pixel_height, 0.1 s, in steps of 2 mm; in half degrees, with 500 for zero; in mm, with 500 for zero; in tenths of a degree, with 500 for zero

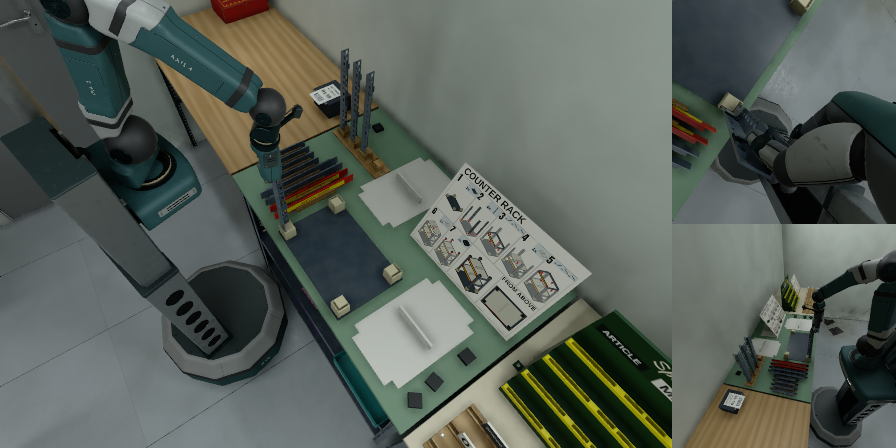R -186 746 656, -41 72 57, 19 67 -71, 0, tips 51 55 113, 20 40 115, 5 41 112. Base. Camera 1908, 0 84 54, 100 0 0

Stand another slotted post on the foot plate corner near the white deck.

R262165583500500500500t500500500i500500500m500500500 B500500500
